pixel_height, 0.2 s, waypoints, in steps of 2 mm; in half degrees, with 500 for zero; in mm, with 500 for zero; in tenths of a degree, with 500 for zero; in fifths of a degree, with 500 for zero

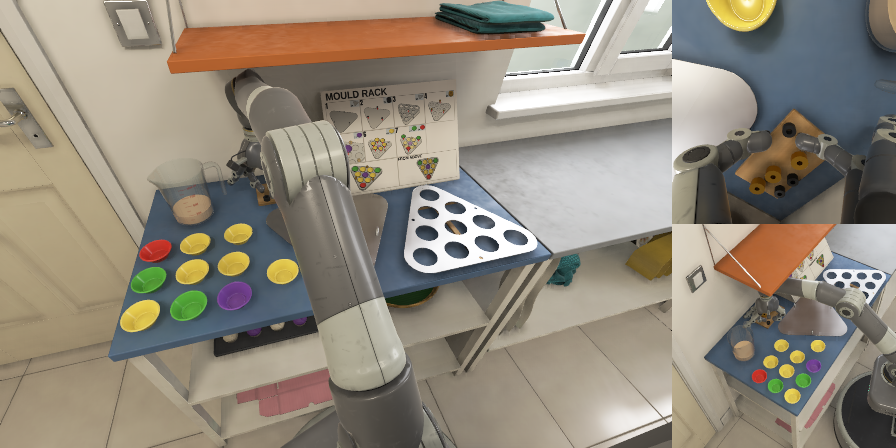R -196 524 707, 0 100 -1, -80 1 60, 28, tips 0 -27 158, 30 122 160, 0 24 160, -30 122 160. Base. Head -31 42. Camera 1319, 0 67 74, 100 0 0

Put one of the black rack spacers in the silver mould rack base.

R265191398501500501499t500500500i500504496m500500500r500504496 E500500
